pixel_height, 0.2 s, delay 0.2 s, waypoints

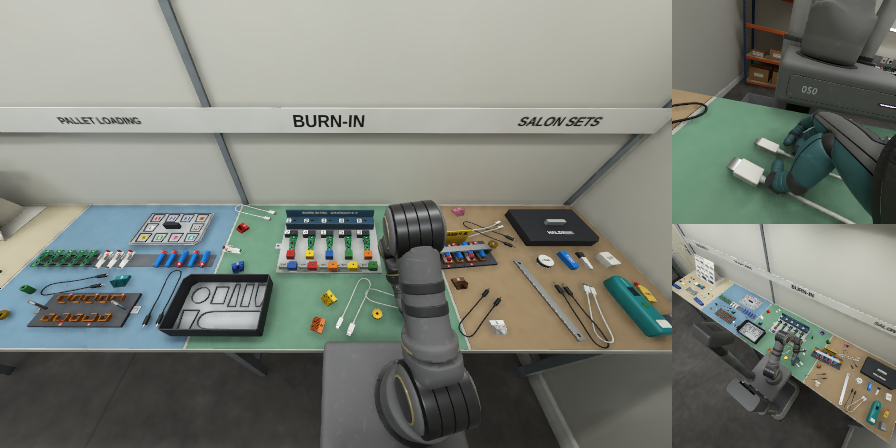R 239 699 261, 52 84 -17, -31 0 -95, 14, tips 14 21 90, 14 59 92, 5 37 62. Base. Head 0 48. Camera 698, 0 74 67, 100 0 0

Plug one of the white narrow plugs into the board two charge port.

R416312000500500500499t500500500i500500500m500500500 B500500500
